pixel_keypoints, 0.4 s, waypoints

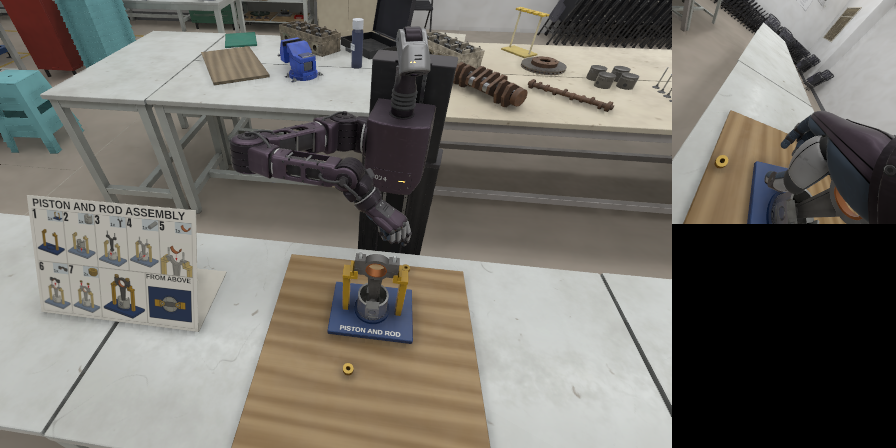R 142 38 875, 15 75 65, 84 24 -48, 22, tips 13 15 104, 13 64 105, 6 36 62, -8 33 56, -18 33 50. Base. Camera 789, 0 -74 -68

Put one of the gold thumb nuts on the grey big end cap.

R570491579559541565573541586t500500500i500500500m500501499r500500499l500500499 B500500500
